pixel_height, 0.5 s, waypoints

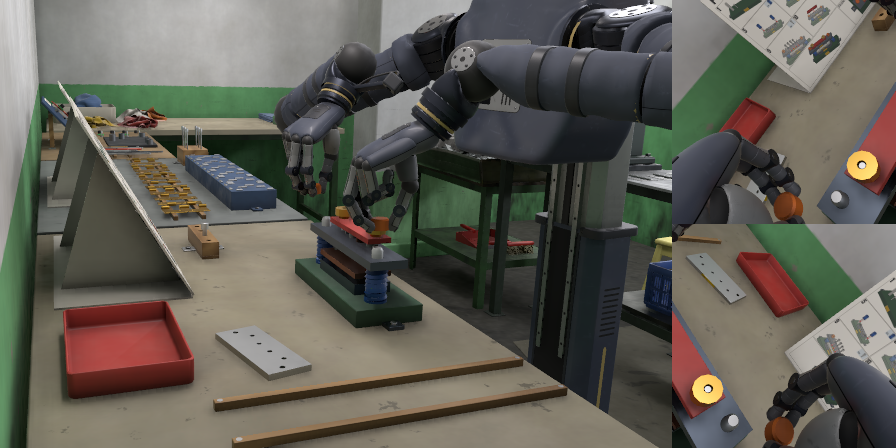R -28 206 1154, 0 100 0, -69 0 -73, 15, tips 15 31 124, 24 60 125, 6 62 125, -10 42 56, -22 42 51. L 65 206 913, 0 100 1, 100 0 -6, 14, tips 15 -32 124, 24 -60 126, 4 -61 125, -10 -41 57, -22 -41 51. Base. Camera 352, 1 23 97, 100 -3 0

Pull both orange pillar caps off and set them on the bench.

R288233054500500500485t504531487i497484494m499485493r499502499l501499500 L380303054500500500487t503470486i497516494m501513494r499499499l500500500 B500500500
